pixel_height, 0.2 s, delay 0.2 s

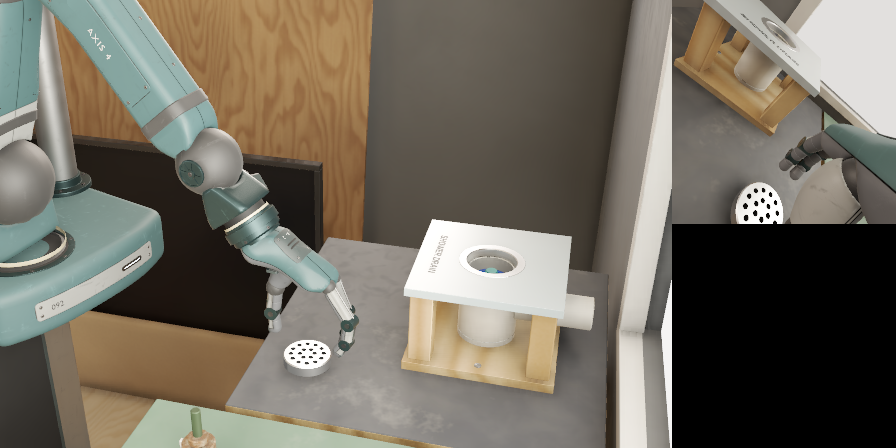R -35 600 873, 0 100 0, 90 0 -43, 75, tips 15 2 124, 21 91 125, 4 92 125. Camera 645, 0 46 89, 100 0 0

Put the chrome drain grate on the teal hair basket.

R308339033500500500499t500500500i500500500m500500500
